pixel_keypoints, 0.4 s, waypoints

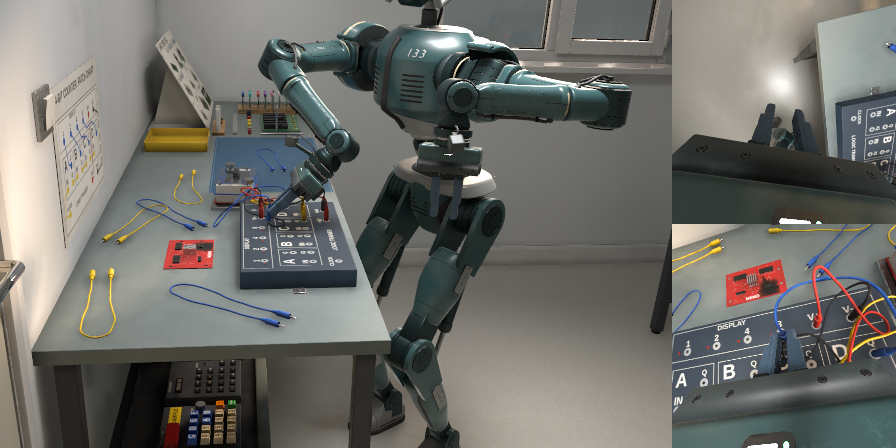R -138 -33 1584, -73 66 16, -12 -36 92, 10. L 199 -24 1307, -7 97 22, -95 -13 27, 26. Base. Camera 628, 4 -93 -36

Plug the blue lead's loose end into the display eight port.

R471422494432479497432474492 L613382500 B500500500
